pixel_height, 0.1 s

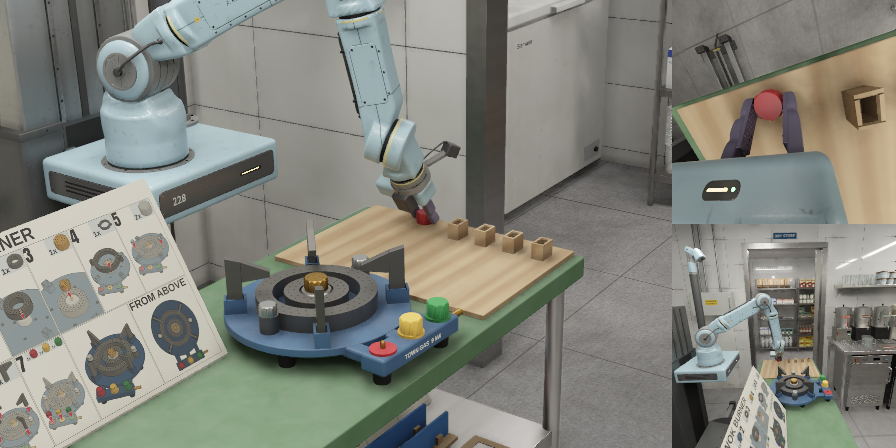R 138 719 1843, 37 85 38, 71 1 -71, 30. Base. Camera 746, -1 37 93, 100 4 0

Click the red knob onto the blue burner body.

R430212031500500500470 B500500500
